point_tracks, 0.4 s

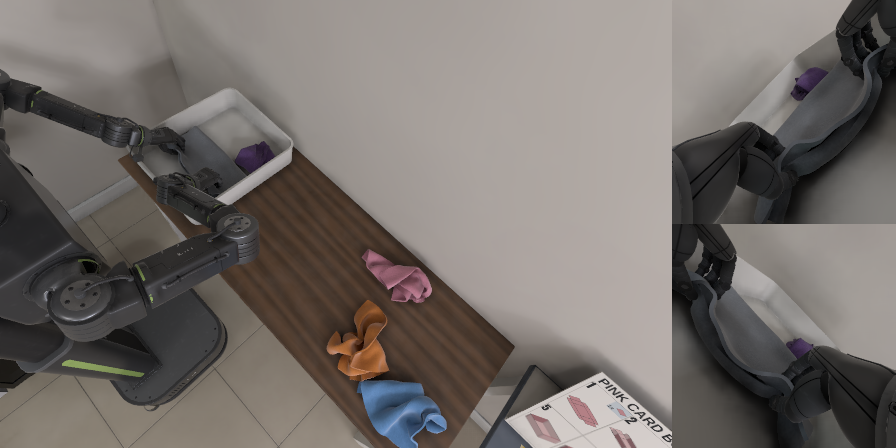R -414 -129 1131, -1 28 96, 52 -82 24, 6, tips 15 31 104, 18 49 105, 3 50 105, -11 47 103, -24 46 92. L -540 -249 1172, 6 34 94, -83 53 -14, 6, tips 15 -32 103, 18 -50 105, 3 -51 104, -10 -48 102, -24 -49 92. Base. Camera 1828, 13 -45 -89
0: (195.7, 168.0, 1.016)
1: (207.0, 186.9, 1.128)
2: (211.8, 180.7, 1.134)
3: (0.015, 0.031, 0.104)
4: (0.018, 0.049, 0.105)
5: (0.003, 0.050, 0.105)
6: (-0.011, 0.047, 0.103)
7: (-0.024, 0.046, 0.092)
10: (157.9, 129.2, 1.060)
11: (173.6, 152.1, 1.171)
12: (180.4, 148.2, 1.174)
13: (0.015, -0.032, 0.103)
14: (0.018, -0.050, 0.105)
15: (0.003, -0.051, 0.104)
16: (-0.010, -0.048, 0.102)
17: (-0.024, -0.049, 0.092)
base: (0.000, 0.000, 0.000)

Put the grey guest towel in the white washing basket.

0: (194.2, 169.4, 1.017)
1: (205.3, 188.6, 1.128)
2: (209.0, 183.8, 1.134)
3: (0.015, 0.045, 0.099)
4: (0.018, 0.041, 0.102)
5: (0.003, 0.046, 0.103)
6: (-0.011, 0.044, 0.102)
7: (-0.023, 0.046, 0.092)
10: (157.6, 131.3, 1.062)
11: (172.4, 154.2, 1.172)
12: (177.8, 151.4, 1.176)
13: (0.015, -0.042, 0.099)
14: (0.018, -0.044, 0.103)
15: (0.003, -0.049, 0.104)
16: (-0.010, -0.046, 0.102)
17: (-0.024, -0.048, 0.092)
